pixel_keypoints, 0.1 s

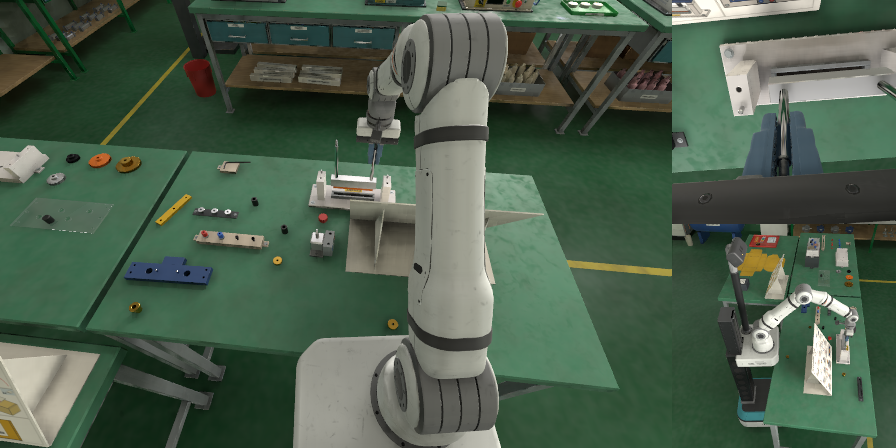R 111 -189 860, 0 60 80, -99 -8 6, 10. Base. Head -2 53. Camera 764, 0 -60 -80

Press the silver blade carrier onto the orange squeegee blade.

R542351503540403503534403502 B500500500 E501500
